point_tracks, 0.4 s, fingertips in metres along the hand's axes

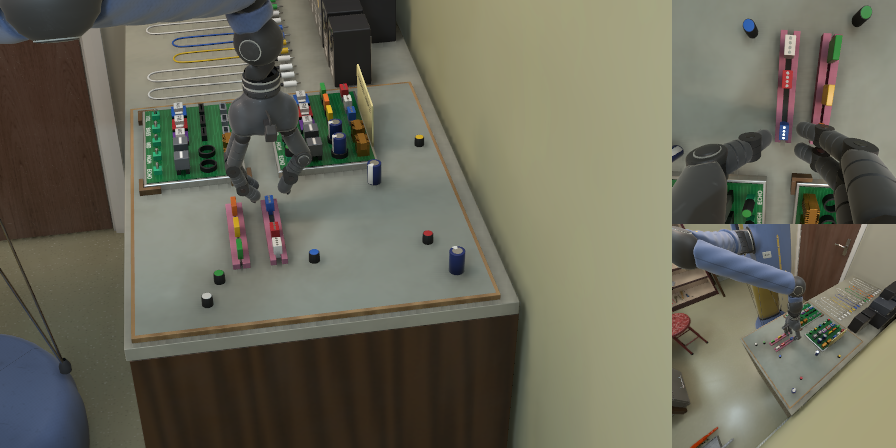R -113 -67 1864, 2 81 58, -99 11 -11, 29, tips 0 -27 177, 15 25 178, -15 25 178. Base. Camera 1112, -3 -81 -59
0: (263.0, 120.6, 1.794)
1: (282.0, 181.4, 1.867)
2: (252.5, 184.5, 1.861)
3 thumb: (0.000, -0.027, 0.177)
4 index: (0.015, 0.025, 0.178)
5 middle: (-0.015, 0.025, 0.178)
base: (0.000, 0.000, 0.000)

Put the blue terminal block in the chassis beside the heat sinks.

0: (263.4, 132.4, 1.805)
1: (282.7, 191.9, 1.878)
2: (253.5, 195.2, 1.873)
